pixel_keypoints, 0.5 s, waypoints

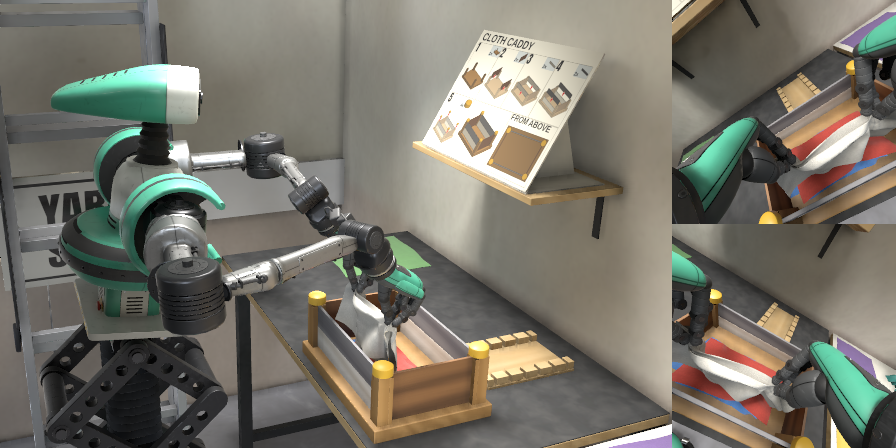R 108 176 1503, -12 87 47, 92 -8 39, 0, tips 15 38 125, 25 49 125, 6 49 126, -10 43 56, -22 42 51. L 48 127 1635, 0 98 22, -93 8 -37, 0, tips 9 -41 124, 23 -44 124, 6 -57 124, -10 -43 56, -22 -42 51. Base. Camera 1660, 2 -94 -34

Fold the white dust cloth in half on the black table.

R566557499t506543475i492480489m498479486r500500500l500500500 L523508501517593500526592500t507480492i497506497m500508497r500500500l500500500 B500500500
